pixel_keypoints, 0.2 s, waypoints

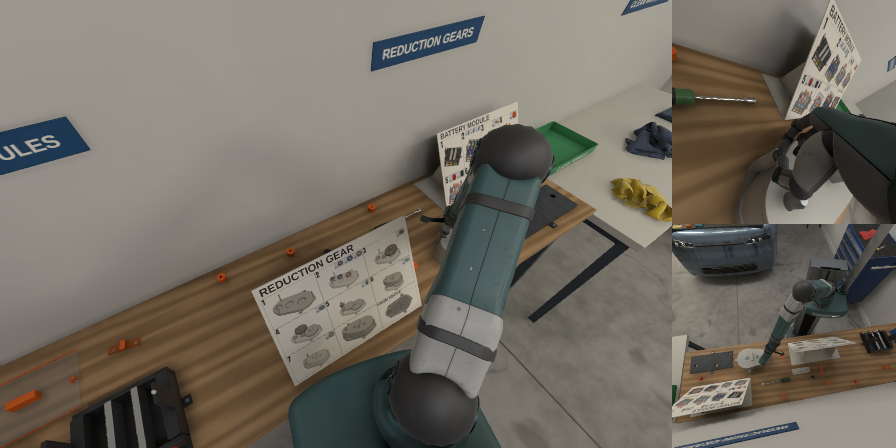R 354 23 997, 1 63 78, 41 -71 57, 0, tips 15 35 107, 21 54 109, 7 43 71. Base. Head -17 50. Camera 853, 0 -64 -76

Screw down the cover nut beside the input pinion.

R616473500605512500606506500t504499499i498502499m500500498 B500500501
